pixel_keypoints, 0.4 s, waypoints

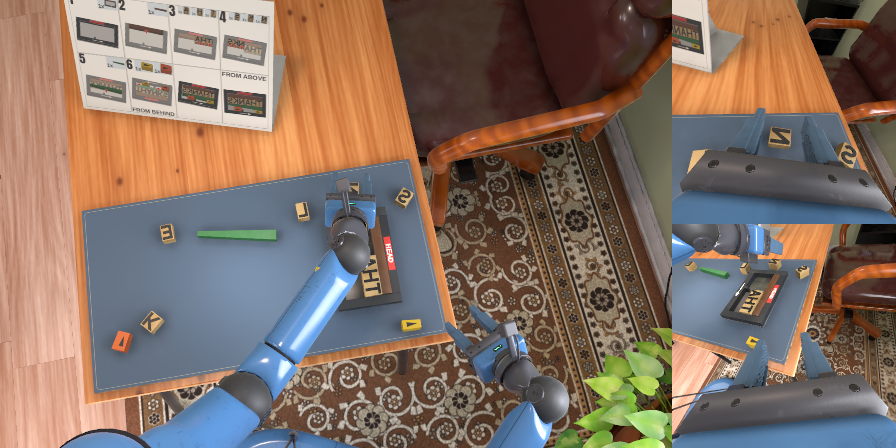R 238 183 1375, -46 -46 76, 83 -53 18, 46. L 30 -86 1501, 3 -63 78, 100 4 -1, 52. Base. Camera 2211, 0 -32 -95

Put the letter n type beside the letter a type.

R667703500 L513498519531444517496442517 B500500500
